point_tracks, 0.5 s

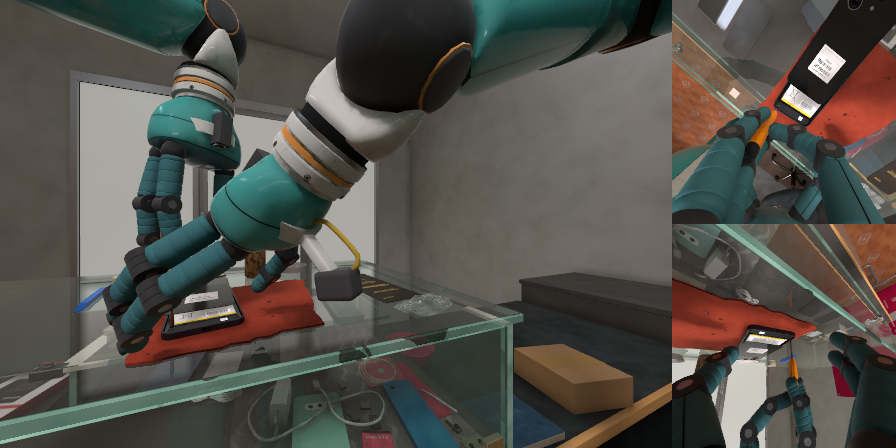R -113 67 206, -64 69 34, -47 0 -88, 100, tips 0 -59 145, 12 58 147, -12 58 147. L -153 22 236, -6 100 -7, 48 9 87, 0, tips 0 -8 136, 12 -23 156, -12 -13 155. Base. Head -22 0. Camera 113, 0 -100 0
0: (284.9, 200.7, 0.165)
1: (261.4, 280.6, 0.259)
2: (127.5, 320.6, 0.153)
3: (0.000, -0.059, 0.145)
4: (0.012, 0.058, 0.147)
5: (-0.012, 0.058, 0.147)
10: (201.2, 133.2, 0.244)
11: (199.4, 243.8, 0.244)
12: (179.5, 243.7, 0.227)
13: (0.000, -0.008, 0.136)
14: (0.012, -0.023, 0.156)
15: (-0.012, -0.013, 0.155)
base: (0.000, 0.000, 0.000)
head: (-0.391, 0.001)

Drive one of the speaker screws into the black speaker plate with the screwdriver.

0: (284.8, 200.5, 0.165)
1: (261.3, 280.4, 0.259)
2: (127.9, 320.1, 0.153)
5: (-0.012, 0.057, 0.147)
10: (199.4, 126.2, 0.223)
11: (200.8, 246.9, 0.225)
12: (179.8, 245.5, 0.223)
13: (0.000, -0.009, 0.136)
14: (0.012, -0.018, 0.154)
15: (-0.012, -0.014, 0.155)
